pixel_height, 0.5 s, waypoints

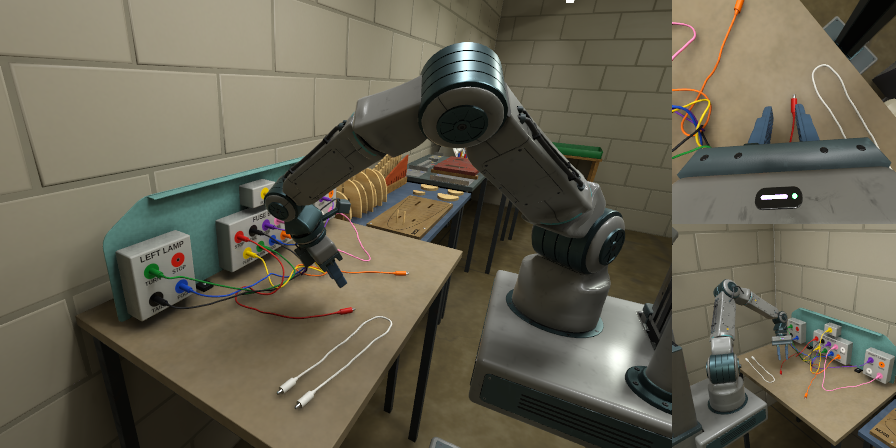R 19 402 692, 45 87 22, 44 1 -90, 30. Base. Camera 492, 2 37 93, 100 -4 0

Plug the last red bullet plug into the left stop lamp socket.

R343287068500511500500 B500500500
